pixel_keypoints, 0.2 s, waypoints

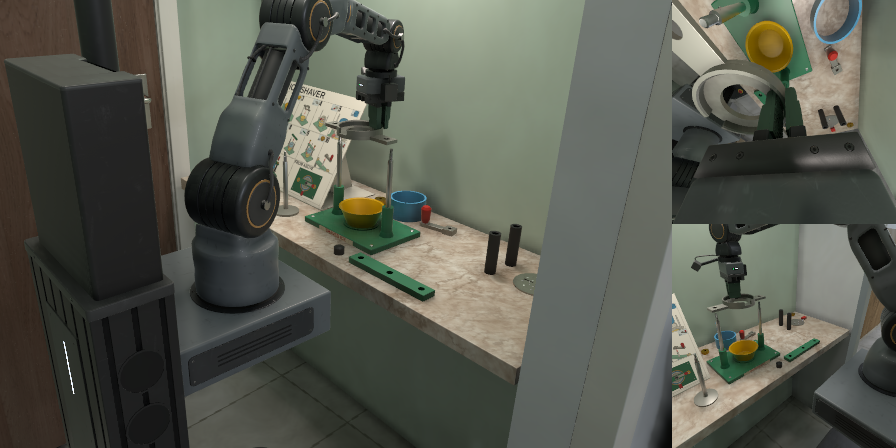R 96 -230 1360, -2 92 39, 90 -15 41, 8. Base. Camera 591, 2 -92 -40

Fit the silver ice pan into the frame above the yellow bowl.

R546268501540349502548349500 B500500500
